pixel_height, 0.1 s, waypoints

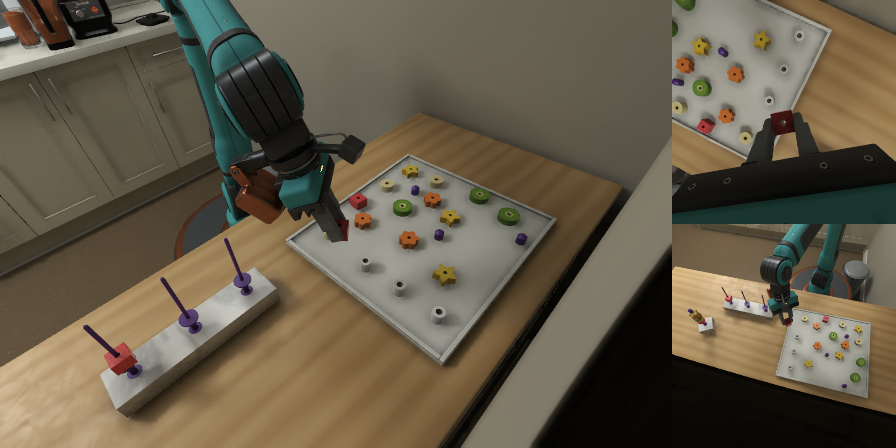R -23 385 392, 34 94 -4, -12 0 -99, 26. Camera 540, -4 70 72, 100 6 0

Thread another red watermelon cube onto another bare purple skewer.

R275225185499542500498
